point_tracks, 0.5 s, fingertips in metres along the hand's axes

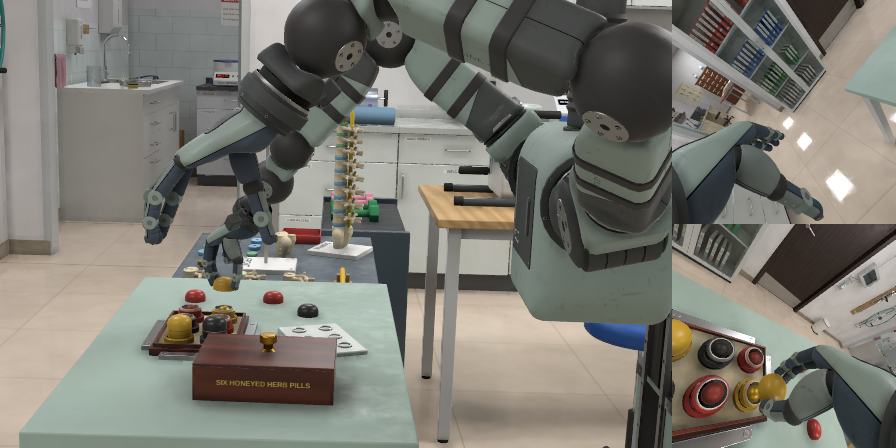R -186 94 1592, -1 98 20, -77 -14 63, 31, tips 13 15 105, 20 59 105, 5 59 106, -9 36 47. L -110 7 860, -3 98 19, 100 4 -3, 81, tips 13 10 103, 18 -89 104, 3 -89 105, -11 -90 102. Base. Camera 482, 3 -98 -19
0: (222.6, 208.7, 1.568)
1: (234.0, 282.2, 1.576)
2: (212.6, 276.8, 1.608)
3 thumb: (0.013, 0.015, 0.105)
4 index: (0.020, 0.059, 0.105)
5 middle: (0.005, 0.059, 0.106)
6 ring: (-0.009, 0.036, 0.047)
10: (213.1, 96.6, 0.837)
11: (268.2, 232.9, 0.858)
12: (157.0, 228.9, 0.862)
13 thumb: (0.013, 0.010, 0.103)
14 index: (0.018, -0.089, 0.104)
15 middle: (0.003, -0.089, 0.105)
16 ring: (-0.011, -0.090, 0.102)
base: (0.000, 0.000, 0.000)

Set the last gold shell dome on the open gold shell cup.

0: (222.0, 227.6, 1.575)
1: (233.8, 300.9, 1.582)
2: (211.7, 294.9, 1.615)
3 thumb: (0.013, 0.014, 0.105)
4 index: (0.020, 0.060, 0.106)
5 middle: (0.005, 0.060, 0.106)
10: (212.7, 96.8, 0.837)
11: (267.8, 233.0, 0.858)
12: (156.7, 229.0, 0.862)
